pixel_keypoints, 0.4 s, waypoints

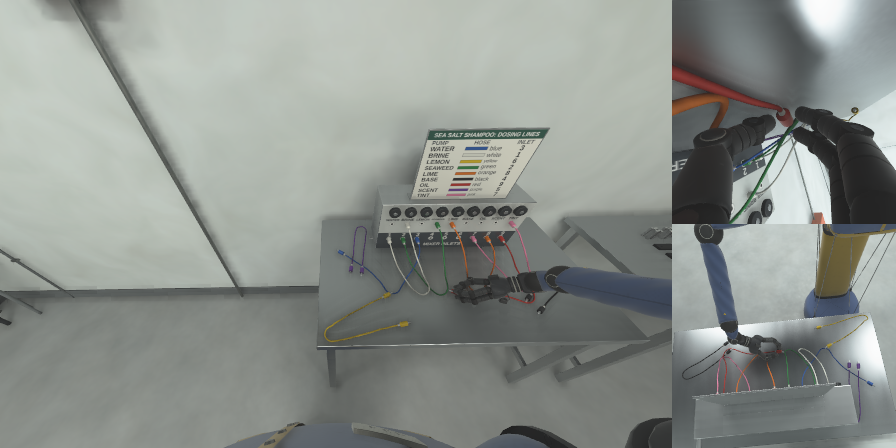R 531 286 964, -81 28 52, -41 36 -83, 24, tips 0 -23 176, 15 23 178, -15 23 178. Base. Camera 1746, -1 -73 -68

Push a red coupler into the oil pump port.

R654593501621596495622602506t500502501i500496500m500495500 B500500500
